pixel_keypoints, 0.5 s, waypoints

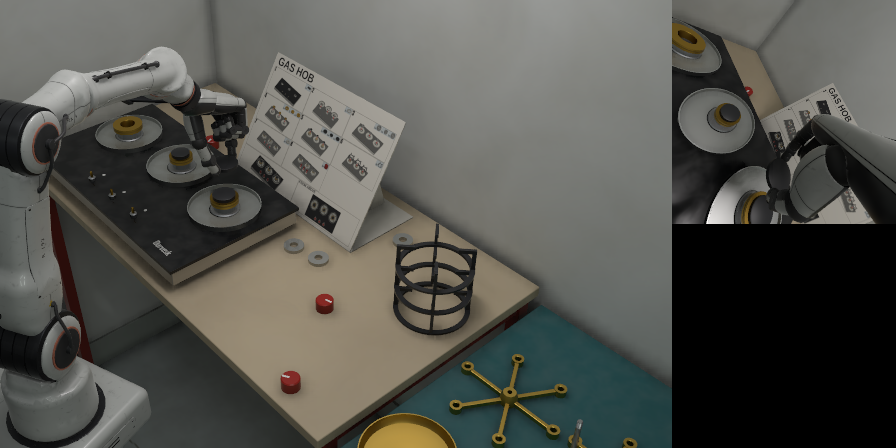R -244 -141 1885, 22 84 50, 39 -54 75, 32, tips 21 30 177, 22 104 178, 9 64 89, -14 60 80, -31 59 73. Base. Camera 1187, 0 -79 -61

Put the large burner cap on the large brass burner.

R314268558329345562336334555t501507499i501494499m500499500r499501499l501500500 B500500500
